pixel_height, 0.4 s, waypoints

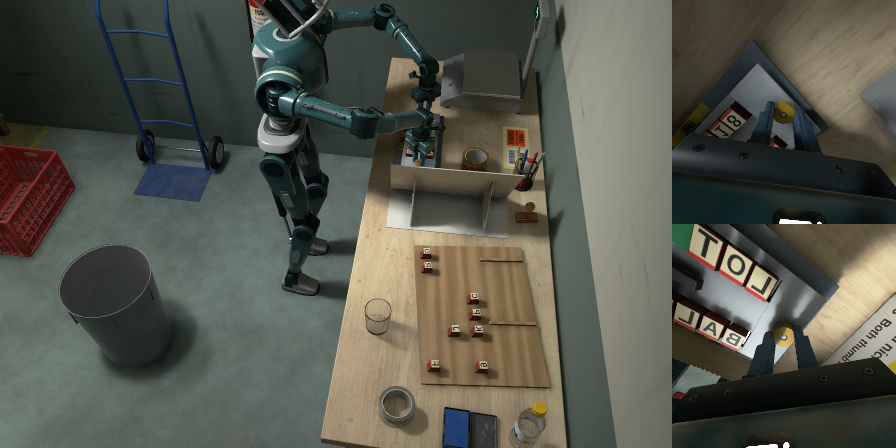R 271 1510 1587, 1 100 0, 60 -1 -80, 25. L 320 1510 1878, 0 100 0, 90 0 43, 25. Base. Camera 1560, -2 76 65, 100 3 0

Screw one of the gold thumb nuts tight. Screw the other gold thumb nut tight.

R417160050501605500475 L423111050499605499475 B500500500
